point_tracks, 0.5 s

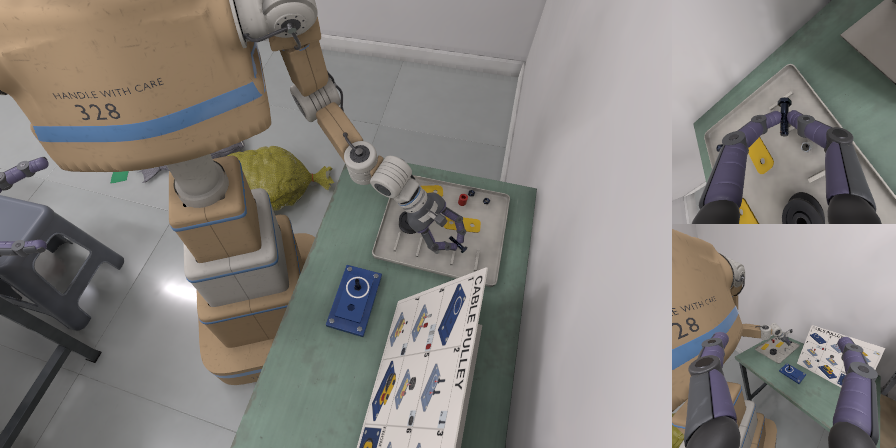R -411 -28 614, 95 -28 17, 32 79 -53, 126, tips 0 -74 146, 0 74 147. L 274 41 1028, 68 59 44, -65 76 1, 4, tips 0 11 145, 0 -9 146. Base. Camera 993, -8 -53 -84
0: (-61.0, 227.0, 0.594)
1: (36.4, 164.4, 0.653)
2: (33.2, 245.9, 0.576)
3: (0.000, -0.074, 0.146)
4: (0.000, 0.074, 0.147)
10: (423.5, 209.4, 0.976)
11: (451.3, 244.7, 1.028)
12: (458.2, 236.8, 1.028)
13: (0.000, 0.011, 0.145)
14: (0.000, -0.009, 0.146)
base: (0.000, 0.000, 0.000)

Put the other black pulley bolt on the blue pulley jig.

0: (-61.1, 226.8, 0.594)
1: (36.4, 164.3, 0.653)
2: (33.1, 245.8, 0.576)
10: (416.0, 207.3, 0.961)
11: (440.5, 244.3, 1.019)
12: (448.1, 239.6, 1.013)
13: (0.000, -0.002, 0.139)
14: (0.000, 0.011, 0.135)
